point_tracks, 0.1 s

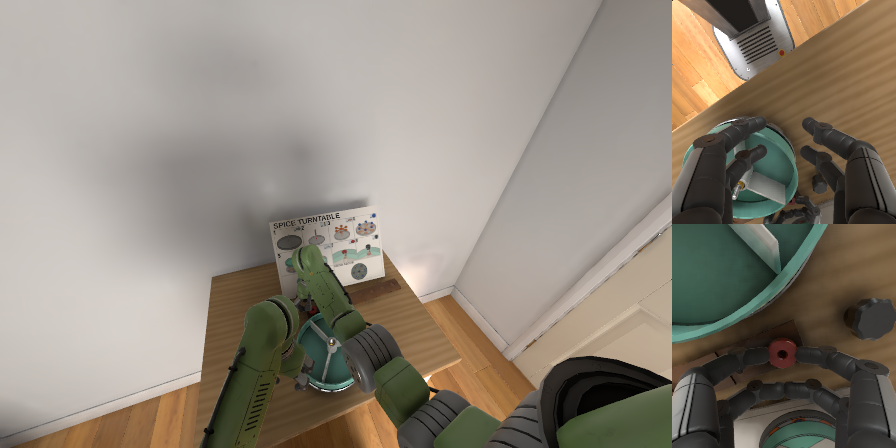R -83 302 818, 0 79 62, -100 1 0, 22, tips 18 -20 130, 18 18 129, -18 7 123, -18 -7 123. L -115 373 555, 0 79 62, -97 -15 18, 39, tips 18 27 147, 18 -28 147, -18 -28 146, -18 28 146. Base. Camera 754, 0 -79 -61
0: (310.0, 285.6, 0.744)
1: (318.1, 305.7, 0.818)
2: (306.5, 305.8, 0.818)
3: (0.018, -0.020, 0.130)
4: (0.018, 0.018, 0.129)
5: (-0.018, 0.007, 0.123)
6: (-0.018, -0.007, 0.123)
10: (281.7, 352.6, 0.481)
11: (277.7, 370.3, 0.560)
12: (299.9, 376.8, 0.550)
13: (0.018, 0.027, 0.147)
14: (0.018, -0.028, 0.147)
15: (-0.018, -0.028, 0.146)
16: (-0.018, 0.028, 0.146)
base: (0.000, 0.000, 0.000)

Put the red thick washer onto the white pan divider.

0: (311.2, 279.4, 0.724)
1: (317.5, 300.6, 0.798)
2: (309.7, 300.7, 0.798)
3: (0.019, -0.015, 0.128)
4: (0.018, 0.010, 0.126)
5: (-0.018, 0.010, 0.127)
6: (-0.018, -0.010, 0.127)
10: (281.7, 352.9, 0.480)
11: (277.6, 370.5, 0.560)
12: (300.0, 377.0, 0.549)
15: (-0.018, -0.027, 0.147)
16: (-0.018, 0.027, 0.147)
